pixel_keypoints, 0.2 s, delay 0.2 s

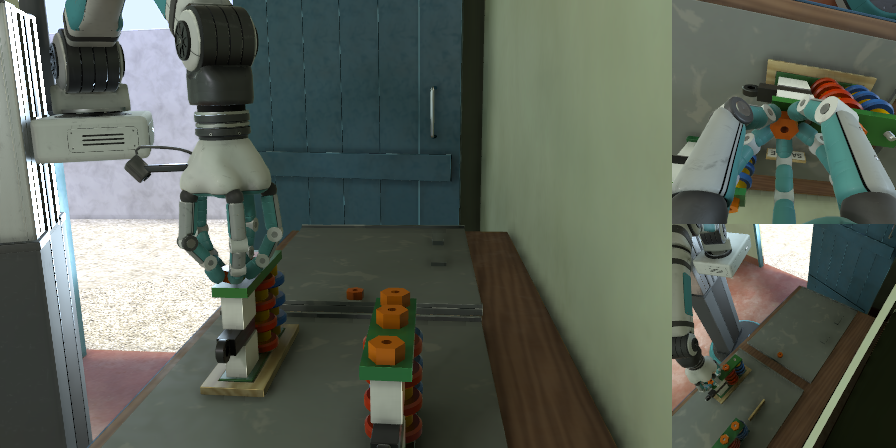R -119 50 722, 3 98 22, 80 -16 58, 22, tips 0 -19 146, 20 -7 146, 12 16 147, -11 15 146, -17 -6 146. Base. Camera 358, -3 -98 -22

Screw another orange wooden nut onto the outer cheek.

R389409501386563522407564480t500510495i488506493m494486492r506491495l509501496 B500500500
